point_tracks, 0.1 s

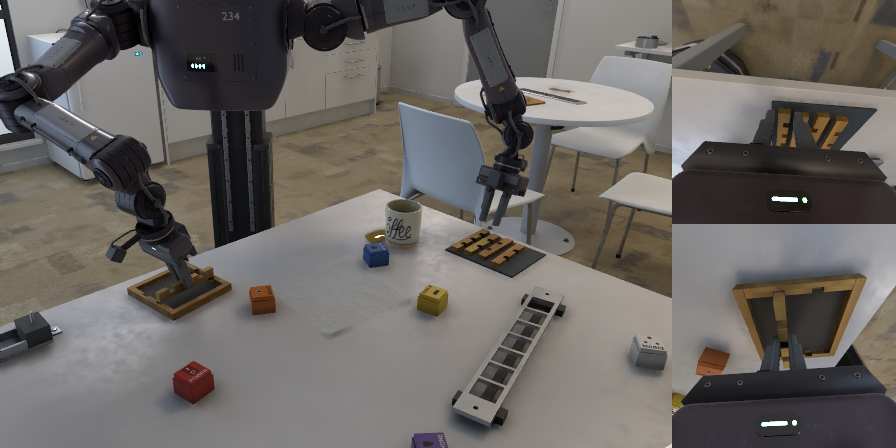R -299 108 1176, 20 74 64, -78 -27 56, 11. L 375 -13 1453, -26 95 18, 70 31 -65, 27. Base. Camera 640, 1 -91 -42
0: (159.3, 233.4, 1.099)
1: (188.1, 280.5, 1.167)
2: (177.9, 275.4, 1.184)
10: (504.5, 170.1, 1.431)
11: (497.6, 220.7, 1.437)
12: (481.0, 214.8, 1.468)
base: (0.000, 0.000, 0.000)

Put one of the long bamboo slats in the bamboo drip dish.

0: (160.1, 235.1, 1.100)
1: (186.9, 281.2, 1.172)
2: (180.4, 277.9, 1.183)
10: (503.7, 176.2, 1.437)
11: (496.9, 226.5, 1.443)
12: (480.3, 220.5, 1.473)
